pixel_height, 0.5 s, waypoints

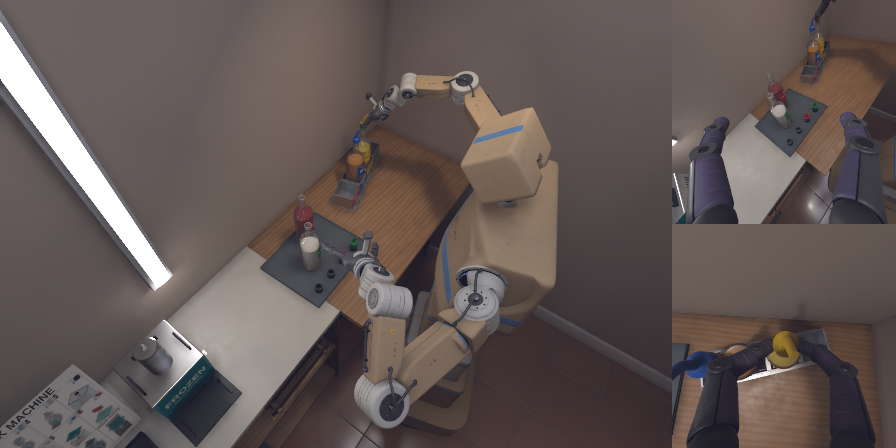R 122 1102 1384, -47 81 34, 59 0 81, 22, tips 0 -17 145, 0 21 146. L 37 910 618, -22 53 82, 97 23 11, 126, tips 0 75 146, 0 -74 147. Base. Camera 1397, 0 80 61, 100 0 0

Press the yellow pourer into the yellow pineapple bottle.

R363127272500500500485t500536477i500447461 L349245488
